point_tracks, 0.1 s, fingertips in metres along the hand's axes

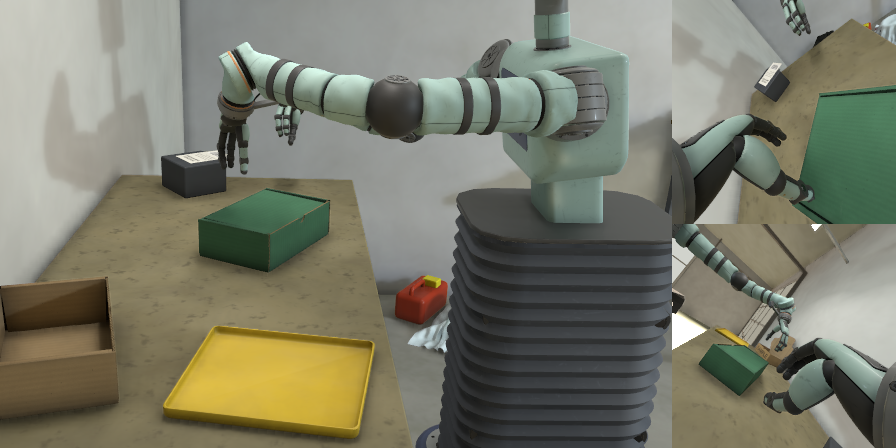R -110 -200 1713, -2 93 -38, -28 -37 -89, 29, tips 13 19 104, 18 60 105, 4 60 105. L -186 -109 1395, 2 97 23, 47 20 -86, 68, tips 13 1 105, 17 -79 105, 4 -79 106. Base. Camera 537, 4 -94 -34
0: (289.1, 89.8, 1.758)
1: (290.3, 140.1, 1.735)
2: (283.0, 129.9, 1.691)
3 thumb: (0.013, 0.019, 0.104)
4 index: (0.018, 0.060, 0.105)
5 middle: (0.004, 0.060, 0.105)
10: (231.3, 98.9, 1.367)
11: (243.4, 167.4, 1.357)
12: (226.6, 161.3, 1.433)
13 thumb: (0.013, 0.001, 0.105)
14 index: (0.017, -0.079, 0.105)
15 middle: (0.004, -0.079, 0.106)
base: (0.000, 0.000, 0.000)

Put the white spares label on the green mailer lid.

0: (288.6, 88.5, 1.754)
1: (286.8, 140.3, 1.743)
2: (281.7, 131.6, 1.697)
4 index: (0.017, 0.061, 0.106)
10: (231.3, 98.9, 1.367)
11: (243.4, 167.5, 1.357)
12: (226.6, 161.3, 1.433)
